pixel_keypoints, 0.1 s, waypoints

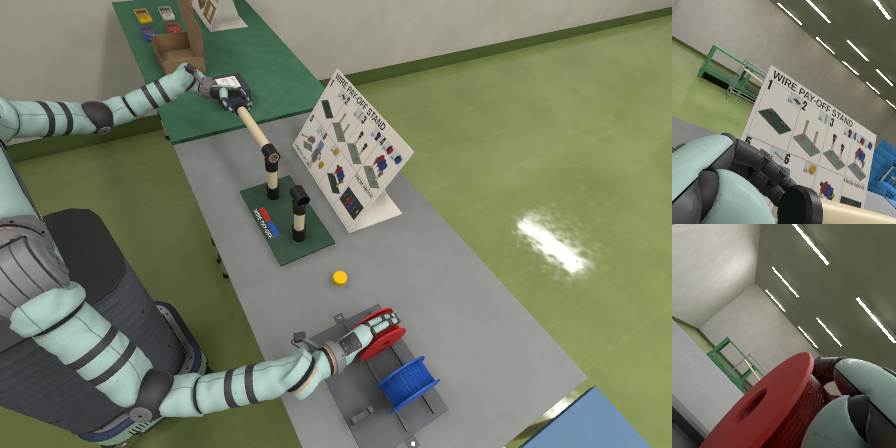R 86 248 797, 52 23 82, 70 -66 -26, 81, tips 13 -27 93, 17 104 94, 3 105 95. L -291 -351 1076, 48 81 -35, -86 34 -38, 30, tips 12 -18 104, 17 -61 105, 3 -60 105. Base. Camera 833, 9 -62 -78

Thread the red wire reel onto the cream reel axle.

R512666501522683502554644502t500503502i500493504m500493504 L389286500398327502409323497t503475492i499517495m501509497 B500501500
